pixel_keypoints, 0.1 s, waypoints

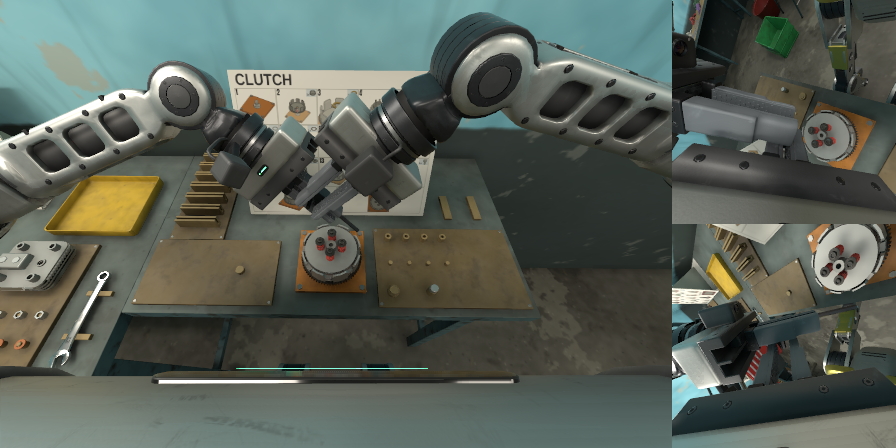R -30 -27 311, -69 48 55, 71 58 39, 16. L -7 -19 350, 72 56 40, -69 50 53, 4. Base. Head 0 57. Camera 489, 0 -54 -84

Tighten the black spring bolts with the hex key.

R551372496465454500486480500 L422393497489483494499473501 B500500500 E500499
